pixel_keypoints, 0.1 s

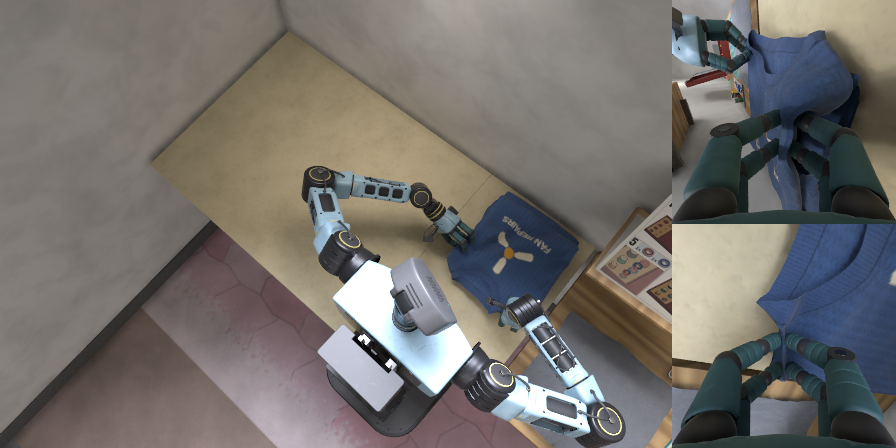R 517 268 1595, 15 21 97, 40 -91 13, 0, tips 19 -8 129, 19 7 129, -19 8 129, -19 -8 129. L 404 63 1655, 70 68 22, -30 -1 96, 0, tips 19 10 128, 19 -6 126, -19 -8 127, -19 8 127. Base. Camera 1700, -9 -33 -94

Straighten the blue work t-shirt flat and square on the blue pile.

R679629501671638501673628501t500527482i500462469m500461467r500538468 L604491502629530499631530504t500477486i500532476m500534474r500466474 B500500500
